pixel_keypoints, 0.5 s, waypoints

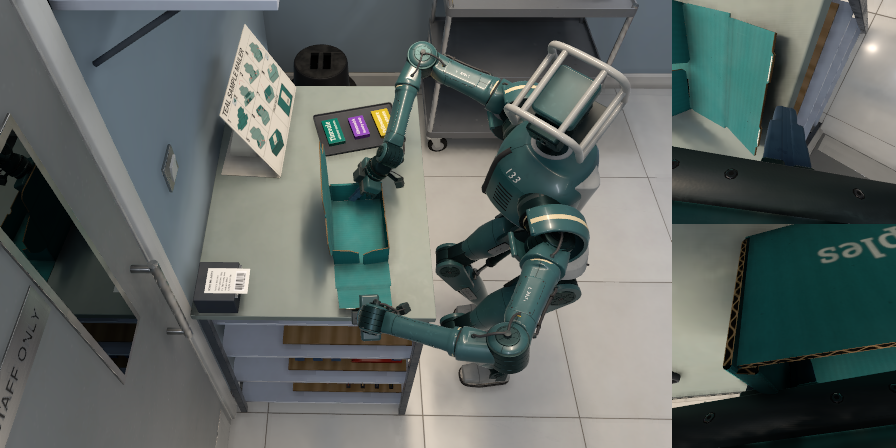R 52 -89 1794, -48 50 73, 5 84 -54, 11. L 82 243 1544, -1 13 99, 4 99 -13, 0. Base. Camera 1438, -1 -58 -82

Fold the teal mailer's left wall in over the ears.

R536427504515453502515462505 L533637512530644510530628511 B500500500
